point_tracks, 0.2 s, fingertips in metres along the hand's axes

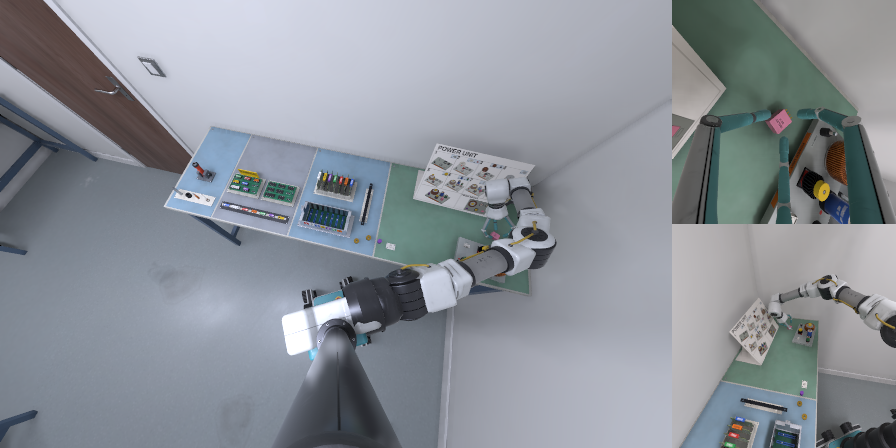R 783 46 1089, 46 64 62, -24 76 -60, 47, tips 0 -30 200, 26 15 200, -26 15 199. Base. Camera 1927, -1 -36 -93
0: (495.7, 216.1, 1.015)
1: (494.7, 227.1, 1.109)
2: (497.3, 237.8, 1.069)
3 thumb: (0.000, -0.030, 0.200)
4 index: (0.026, 0.015, 0.200)
5 middle: (-0.026, 0.015, 0.199)
base: (0.000, 0.000, 0.000)

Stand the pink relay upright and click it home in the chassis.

0: (493.1, 217.8, 1.028)
1: (492.3, 228.3, 1.123)
2: (495.1, 239.0, 1.083)
